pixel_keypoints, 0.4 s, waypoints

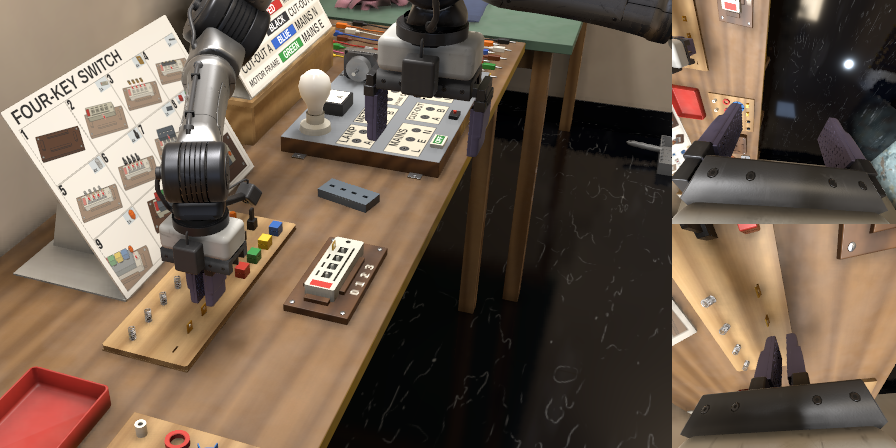R -166 85 1113, 0 85 53, 94 18 -29, 10. L 93 -96 886, 0 85 53, 94 18 -29, 94. Base. Camera 1528, 0 -85 -53

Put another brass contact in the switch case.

R338504484337618485357626485 L595191500 B500500500
